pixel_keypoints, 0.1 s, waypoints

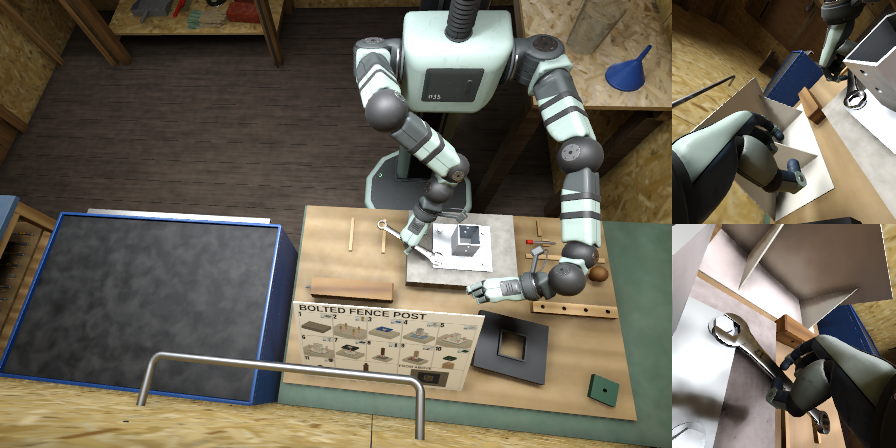R 218 60 1096, 6 38 92, -62 74 -27, 7, tips 14 25 91, 15 51 93, 5 38 53, -8 37 47. L 354 173 955, -25 39 88, 97 4 26, 19, tips 14 -17 91, 14 -62 92, 5 -36 62, -8 -34 55. Base. Camera 1136, -9 -38 -92

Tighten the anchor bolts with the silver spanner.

R582505500577525499574531502t501508496i502490494m500500500r500500500 L671583499646602498635602500t500500500i500500500m500499499r500500500 B500500500
